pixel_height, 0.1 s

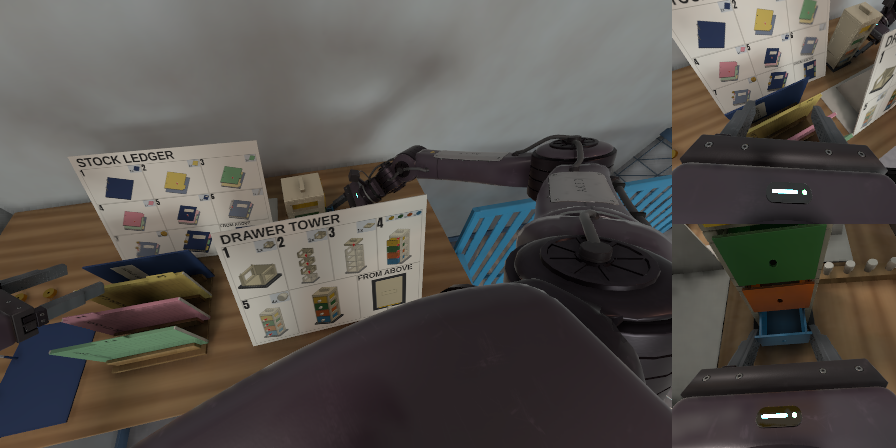R -5 617 440, -75 64 -18, -23 0 97, 67. L -436 401 156, 29 62 73, 93 0 -37, 78. Base. Camera 649, 0 83 56, 100 0 0

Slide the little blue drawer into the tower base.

R329218032500500500514 L074280248 B500500500
